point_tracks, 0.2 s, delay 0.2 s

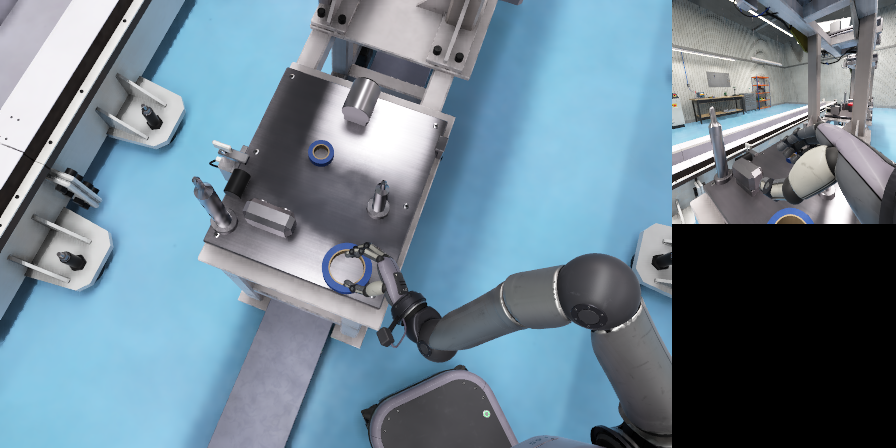R 26 82 935, -82 -7 57, 11 -99 4, 39, tips 12 13 104, 18 65 105, 3 66 105, -10 66 102. Camera 1880, 0 -30 -96
0: (408.8, 276.3, 0.867)
1: (347.7, 284.4, 0.934)
2: (351.1, 251.8, 0.936)
3: (0.012, 0.013, 0.104)
4: (0.018, 0.065, 0.105)
5: (0.003, 0.066, 0.105)
6: (-0.010, 0.066, 0.102)

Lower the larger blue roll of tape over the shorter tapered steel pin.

0: (401.4, 246.5, 0.970)
1: (351.7, 261.3, 1.046)
2: (352.4, 232.1, 1.050)
